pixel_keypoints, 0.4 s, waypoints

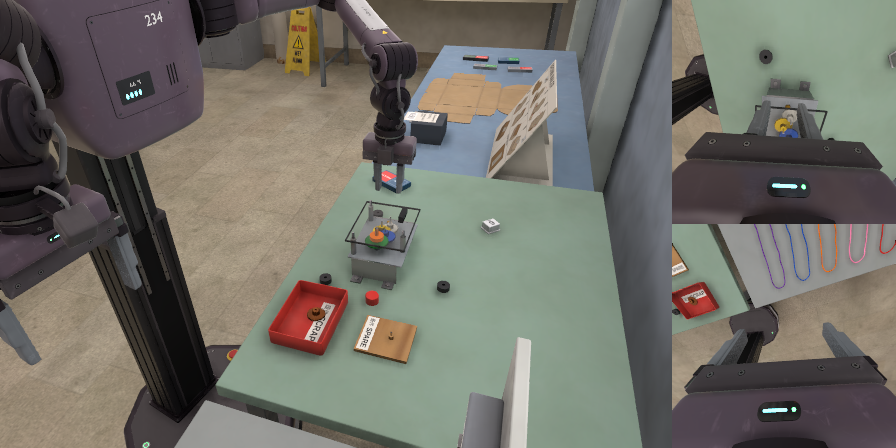R -264 91 503, 5 81 58, -53 51 -68, 110. L 122 -89 1120, 5 82 57, 94 16 -30, 38. Base. Camera 711, -5 -82 -58

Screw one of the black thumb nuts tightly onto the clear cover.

R202487500298574500189692500 L541401593553467588530462587 B500500500
